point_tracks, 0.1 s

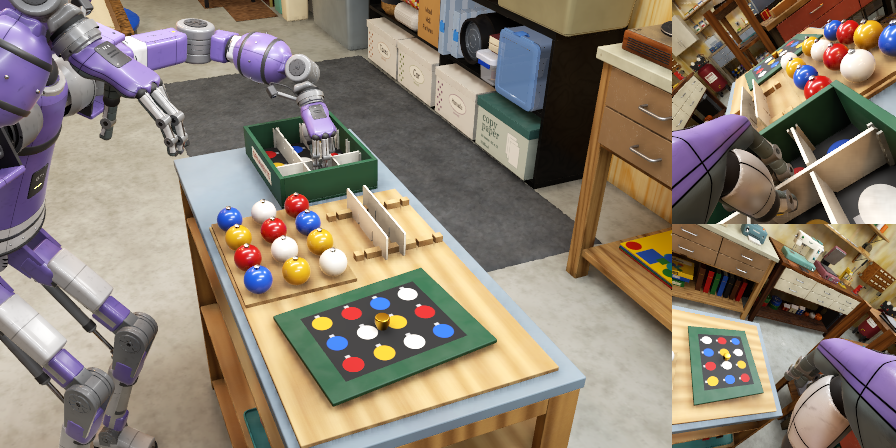R -268 -122 992, 2 85 53, 96 13 -26, 96, tips 15 -12 123, 21 106 124, 4 106 125, -13 107 122. L -44 -143 1683, 5 89 45, -38 -40 83, 0, tips 14 -41 125, 24 -55 126, 6 -55 125, -10 -43 56. Base. Camera 825, -2 -85 -53
0: (126.5, 51.4, 0.928)
1: (105.5, 131.3, 1.007)
2: (179.7, 139.8, 0.977)
3: (0.015, -0.012, 0.123)
4: (0.021, 0.106, 0.124)
5: (0.004, 0.106, 0.125)
6: (-0.013, 0.107, 0.122)
10: (313.4, 113.8, 1.628)
11: (314.9, 161.2, 1.691)
12: (318.0, 164.0, 1.675)
13: (0.014, -0.041, 0.125)
14: (0.024, -0.055, 0.126)
15: (0.006, -0.055, 0.125)
16: (-0.010, -0.043, 0.056)
base: (0.000, 0.000, 0.000)

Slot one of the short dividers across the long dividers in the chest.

0: (126.5, 51.3, 0.928)
1: (105.6, 131.2, 1.007)
2: (179.7, 139.7, 0.977)
10: (313.3, 113.9, 1.628)
11: (314.9, 161.3, 1.691)
12: (318.0, 164.1, 1.675)
13: (0.014, -0.040, 0.125)
